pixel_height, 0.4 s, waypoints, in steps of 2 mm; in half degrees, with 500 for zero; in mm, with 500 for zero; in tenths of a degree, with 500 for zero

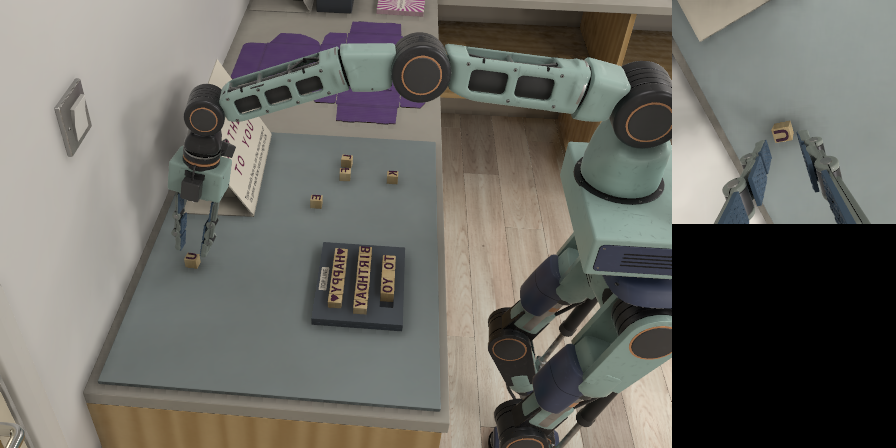R -258 920 1012, -18 98 -6, 96 17 -21, 35. Base. Camera 1793, 1 65 76, 100 -1 0

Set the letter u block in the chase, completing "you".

R192244432500500501500 B500500500
